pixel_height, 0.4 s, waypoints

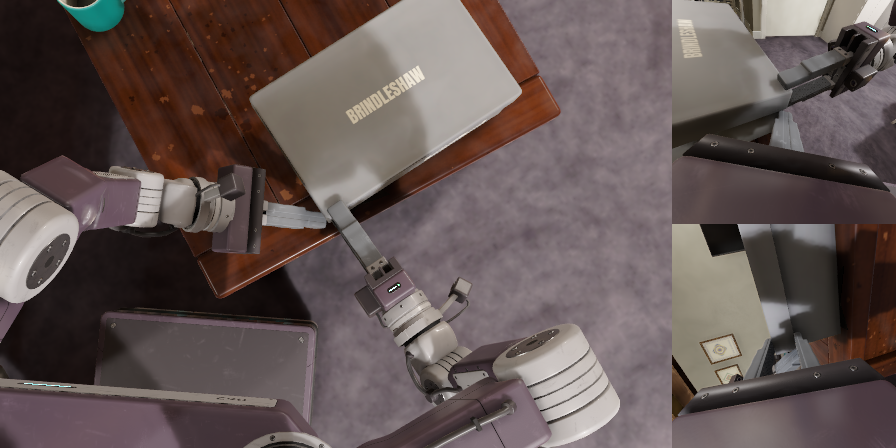R 14 965 97, -55 19 82, 10 98 -15, 35. L -22 996 95, 82 57 -5, -6 0 -100, 0. Camera 1069, 1 100 9, 100 -1 0

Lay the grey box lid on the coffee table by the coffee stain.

R337217110500499500465 L317217072500499500500
